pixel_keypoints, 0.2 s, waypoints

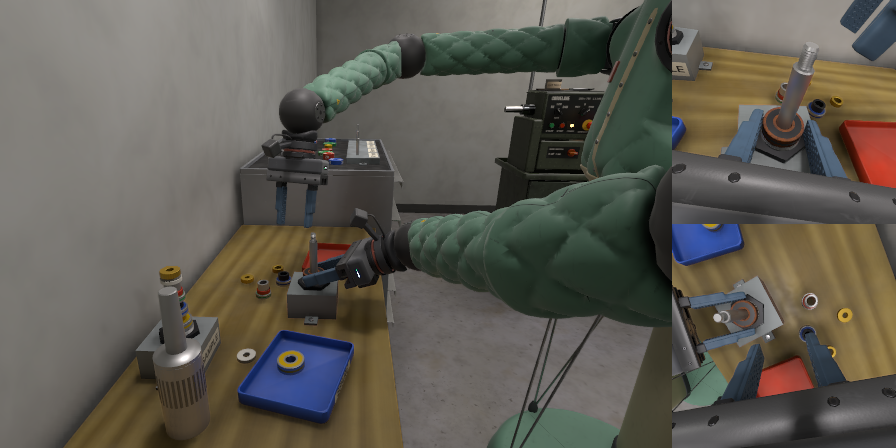R -82 -8 777, -8 99 12, -95 -11 29, 48. L -39 95 747, -87 29 40, 31 -32 90, 46. Camera 414, 1 -94 -34

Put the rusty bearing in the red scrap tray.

R475391461486489442451484446 L535556503484571501474592508
